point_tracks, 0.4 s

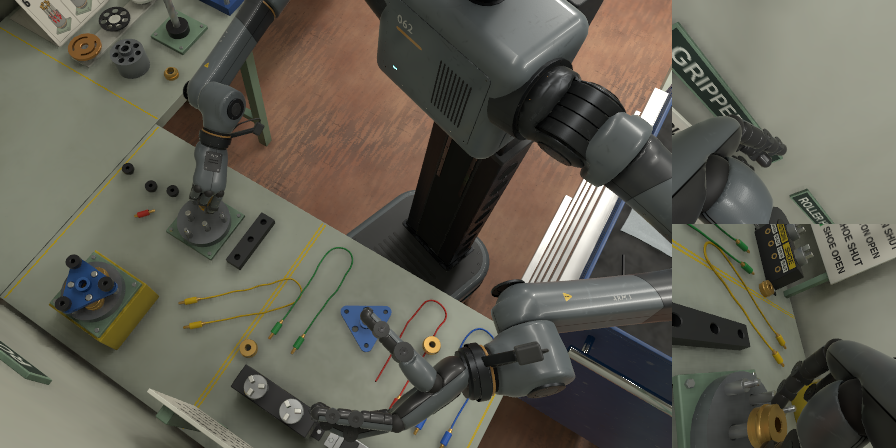R -285 -52 1201, -44 50 75, 9 85 -52, 17, tips 18 22 123, 25 67 125, 6 45 64, -14 42 57. L 12 160 619, -89 -46 6, 46 -87 15, 96, tips 17 13 122, 29 -106 123, 6 -107 125, -18 -107 121. Camera 2023, -1 -40 -92
0: (219.5, 167.4, 1.111)
1: (204.4, 192.1, 1.210)
2: (203.8, 206.2, 1.191)
3: (0.018, 0.022, 0.123)
4: (0.025, 0.067, 0.125)
5: (0.006, 0.045, 0.064)
6: (-0.014, 0.042, 0.057)
10: (441.9, 416.2, 0.612)
11: (369.4, 318.7, 0.628)
12: (322.1, 412.9, 0.610)
13: (0.017, 0.013, 0.122)
14: (0.029, -0.106, 0.123)
15: (0.006, -0.107, 0.125)
16: (-0.018, -0.107, 0.121)

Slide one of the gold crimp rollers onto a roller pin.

0: (221.5, 172.1, 1.130)
1: (206.3, 198.9, 1.225)
2: (206.0, 207.0, 1.214)
3: (0.019, 0.036, 0.120)
4: (0.024, 0.053, 0.121)
6: (-0.013, 0.042, 0.057)
10: (442.1, 416.2, 0.612)
11: (369.5, 318.8, 0.628)
12: (322.3, 413.0, 0.610)
